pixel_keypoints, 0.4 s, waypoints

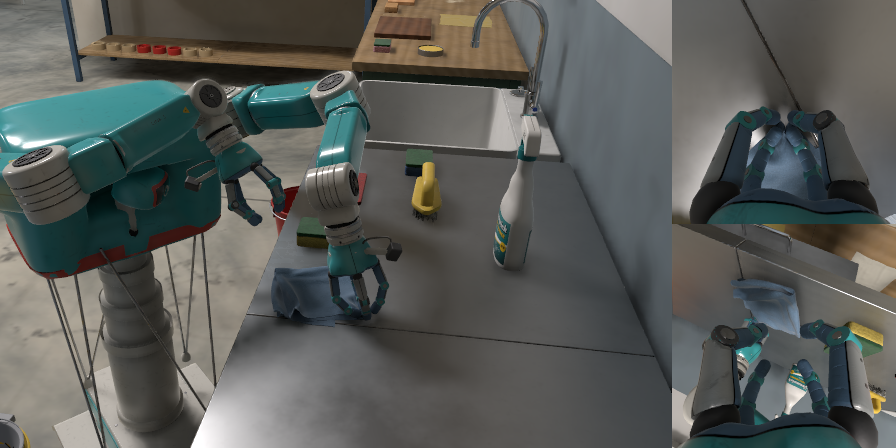R -121 -22 1100, 51 86 10, 61 -43 67, 50, tips 0 -32 123, 32 0 123, 0 32 123, -32 0 123. L 47 140 1035, 24 93 29, 13 27 -96, 13, tips 0 15 123, 15 0 123, 0 -12 122, -12 0 122. Camera 653, 2 -87 -50

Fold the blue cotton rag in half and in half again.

R395392499415495499444467502t500500500i500500500m500500500r499500500 L510527502529633498525618507t500502500i502500500m500488504r489500504
